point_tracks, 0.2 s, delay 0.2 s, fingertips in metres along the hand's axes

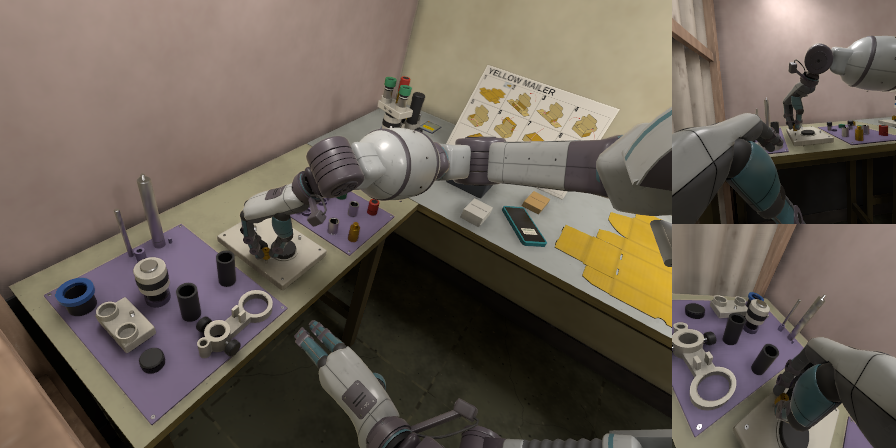R -146 52 796, -13 74 66, -96 -25 10, 6, tips 21 42 153, 34 68 155, 9 70 154. L 9 235 660, -15 10 98, 71 70 4, 119, tips 21 14 152, 30 -130 154, 6 -130 154. Base. Camera 636, 13 -75 -65
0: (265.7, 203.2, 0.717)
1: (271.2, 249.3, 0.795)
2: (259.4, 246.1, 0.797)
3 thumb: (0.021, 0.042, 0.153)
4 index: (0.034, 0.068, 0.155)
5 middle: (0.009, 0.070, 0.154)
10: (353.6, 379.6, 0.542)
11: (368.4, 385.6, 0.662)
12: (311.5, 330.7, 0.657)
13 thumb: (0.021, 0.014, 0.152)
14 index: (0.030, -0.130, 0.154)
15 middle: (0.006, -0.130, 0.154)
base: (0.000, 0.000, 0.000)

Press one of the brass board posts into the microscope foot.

0: (266.8, 207.6, 0.721)
1: (269.8, 252.4, 0.799)
2: (260.8, 249.9, 0.801)
3 thumb: (0.023, 0.055, 0.149)
4 index: (0.032, 0.060, 0.152)
5 middle: (0.008, 0.065, 0.152)
10: (353.7, 379.6, 0.542)
11: (368.4, 385.7, 0.662)
12: (311.5, 330.7, 0.657)
13 thumb: (0.021, 0.013, 0.152)
